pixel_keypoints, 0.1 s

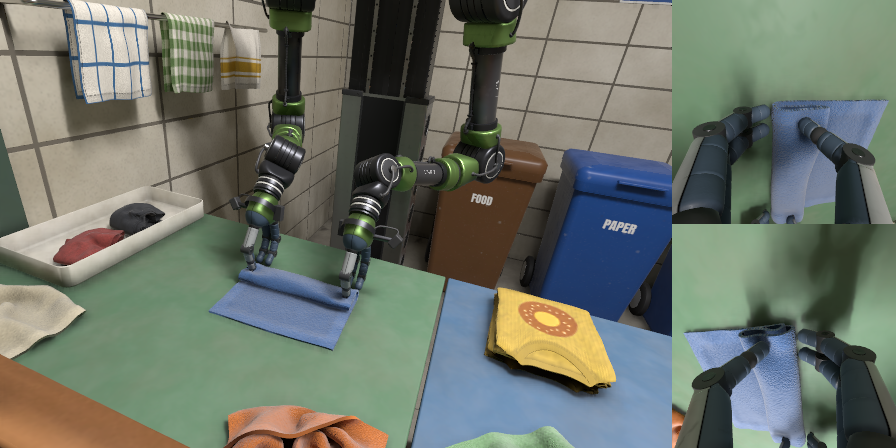R -169 80 829, -14 95 28, 34 -22 91, 31, tips 0 -25 146, 12 23 146, -12 24 147. L 30 126 774, -14 95 28, -34 22 -91, 31, tips 0 24 146, 12 -24 147, -12 -24 147. Base. Camera 1273, 8 -90 -43

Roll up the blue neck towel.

R428478509416562505428553505t500500500i500500500m500500500 L522513509508602501517588508t500501500i500500500m500500500 B500500500
